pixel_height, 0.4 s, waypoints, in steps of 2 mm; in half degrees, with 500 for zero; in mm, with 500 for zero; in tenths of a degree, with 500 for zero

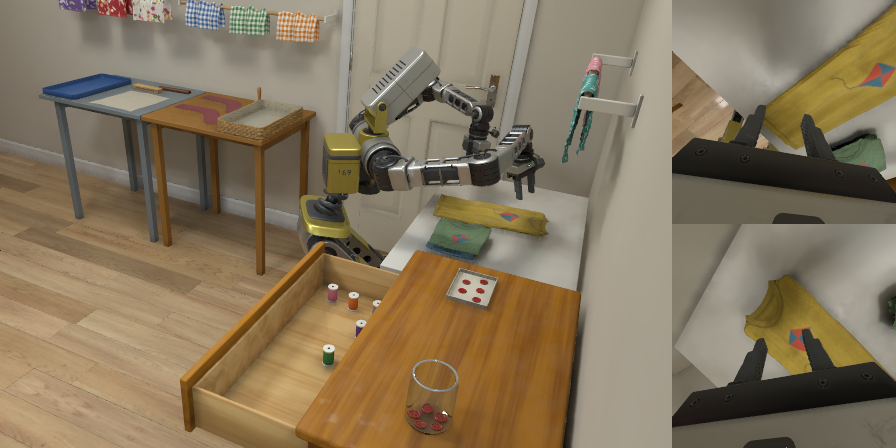R 677 758 1737, 26 97 -1, -80 21 -56, 50. L 532 758 1915, -3 100 -6, 30 -5 -95, 50. Base. Camera 1644, 2 46 89, 100 -5 0

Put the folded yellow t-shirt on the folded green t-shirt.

R512195439522545510500 L482174440496454507500 B500500500
